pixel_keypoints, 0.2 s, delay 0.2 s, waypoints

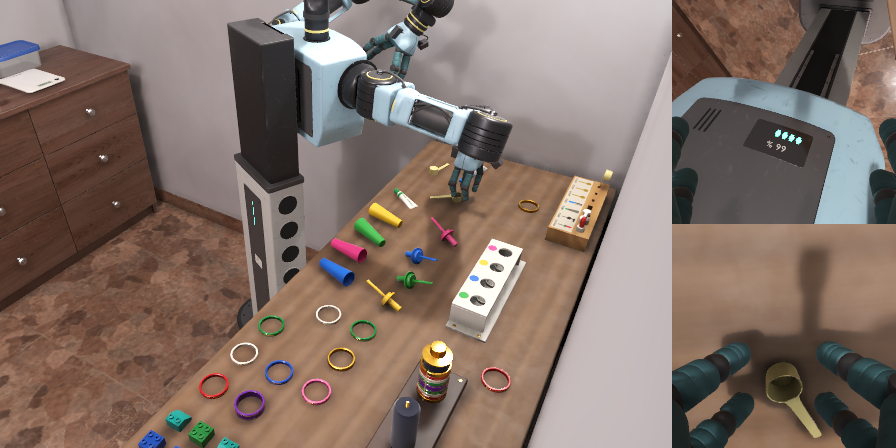R 363 -96 1556, 0 81 59, -59 47 -65, 39, tips 19 -28 131, 19 28 131, -19 28 131, -19 -28 131. L 111 -406 1448, -60 63 49, 45 77 -45, 112, tips 19 66 131, 19 -66 131, -19 -66 131, -19 66 131. Base. Camera 1665, 0 -81 -59

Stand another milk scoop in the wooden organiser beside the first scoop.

R631405511630452512620468509t500500500i500500500m500500500r500500500 L571214500553293500529245500 B500500500
